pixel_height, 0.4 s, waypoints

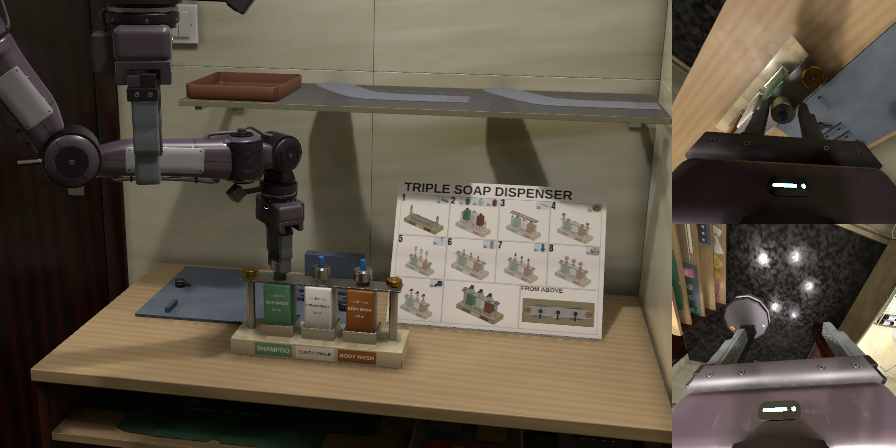R -171 183 859, 0 100 0, 16 0 -99, 110. L -101 552 1663, 0 100 1, -46 -1 89, 42. Base. Camera 721, 0 28 96, 100 -1 0

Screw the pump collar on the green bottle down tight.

R149155538 L279261170500400500500 B500500500
